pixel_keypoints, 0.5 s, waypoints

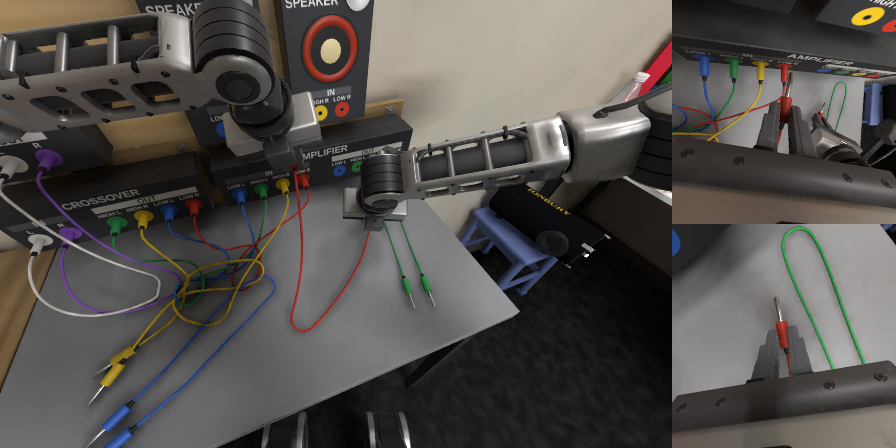R 72 -13 564, 3 22 97, 100 5 -4, 12. L -71 -101 426, 7 20 98, 97 -24 -2, 12. Base. Head 0 49. Camera 1244, 0 -66 -75

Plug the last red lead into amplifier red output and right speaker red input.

R578409429551450440560448447 L479294522492369518481374515 B500500500
